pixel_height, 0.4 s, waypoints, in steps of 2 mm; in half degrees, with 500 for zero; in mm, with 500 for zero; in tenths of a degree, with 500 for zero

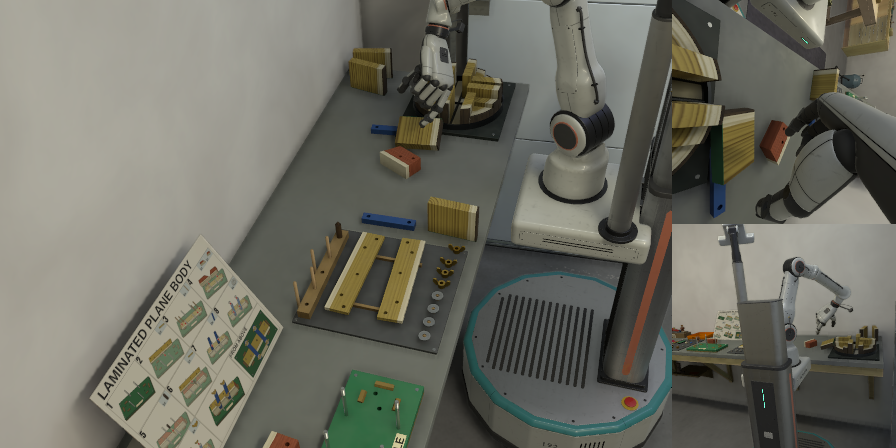R 110 1167 1734, -62 79 -1, 37 28 -89, 77, tips 21 0 177, 21 133 178, 9 62 105, -14 57 94, -31 55 85. Base. Camera 2164, -6 68 73, 100 9 0

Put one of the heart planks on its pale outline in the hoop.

R415114481504552516501t500500500i500500500m500500500r500500500l500500500 B500500500
